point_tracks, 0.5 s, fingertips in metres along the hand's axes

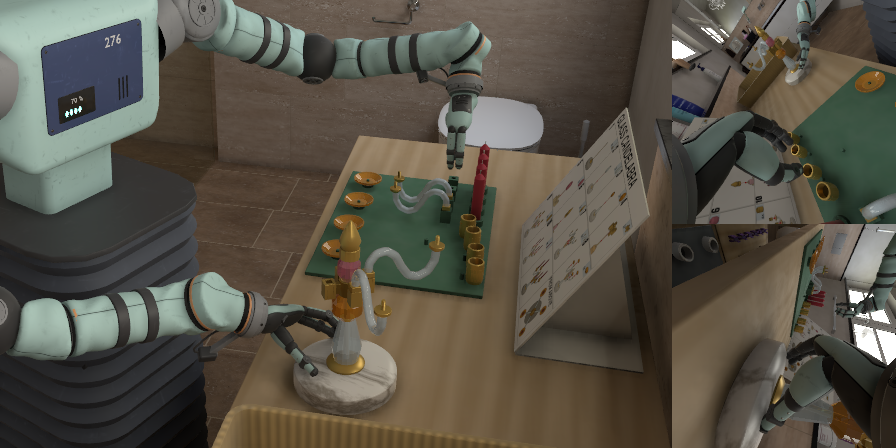R -18 190 1286, 73 69 1, 45 -48 75, 79, tips 3 -6 103, 13 87 104, 3 85 105. L 213 -117 1577, 1 89 46, 9 -46 88, 26, tips 13 -20 104, 20 -59 105, 6 -58 105. Base. Camera 818, 2 -88 -48
0: (262.6, 296.6, 1.285)
1: (306.3, 373.6, 1.248)
2: (337.6, 333.2, 1.323)
3 thumb: (0.003, -0.006, 0.103)
4 index: (0.013, 0.087, 0.104)
5 middle: (0.003, 0.085, 0.105)
10: (457.2, 93.8, 1.522)
11: (453.4, 152.8, 1.597)
12: (454.0, 162.8, 1.557)
13 thumb: (0.013, -0.020, 0.104)
14 index: (0.020, -0.059, 0.105)
15 middle: (0.006, -0.058, 0.105)
base: (0.000, 0.000, 0.000)

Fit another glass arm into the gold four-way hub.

0: (263.3, 300.3, 1.287)
1: (306.5, 377.5, 1.251)
2: (337.5, 337.5, 1.325)
3 thumb: (0.013, -0.006, 0.105)
4 index: (0.018, 0.085, 0.105)
5 middle: (0.003, 0.084, 0.105)
10: (452.5, 93.7, 1.631)
11: (449.9, 148.4, 1.707)
12: (447.8, 158.0, 1.667)
13 thumb: (0.013, -0.019, 0.104)
14 index: (0.020, -0.058, 0.105)
15 middle: (0.006, -0.059, 0.105)
